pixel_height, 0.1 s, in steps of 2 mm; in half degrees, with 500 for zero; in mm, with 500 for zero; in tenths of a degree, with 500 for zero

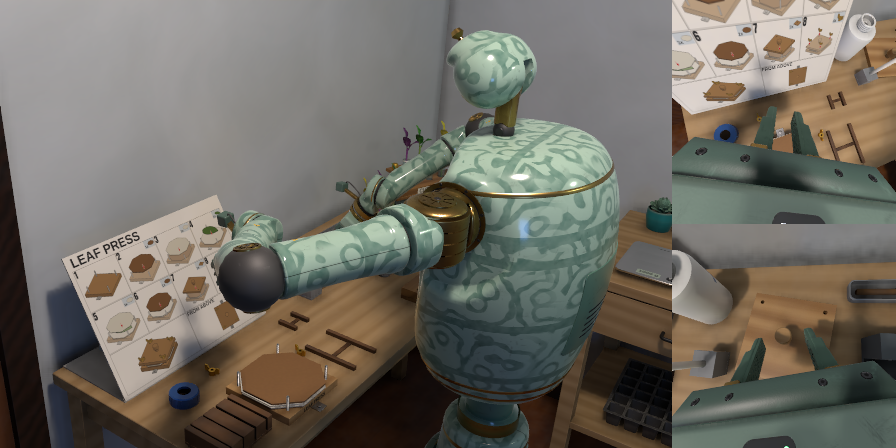R 21 863 1762, -58 79 21, 34 0 94, 55. L -171 736 1295, -27 80 54, 89 0 46, 22. Base. Camera 1759, 2 42 91, 100 -4 0

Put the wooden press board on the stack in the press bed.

R327250436500502500500 L233285511
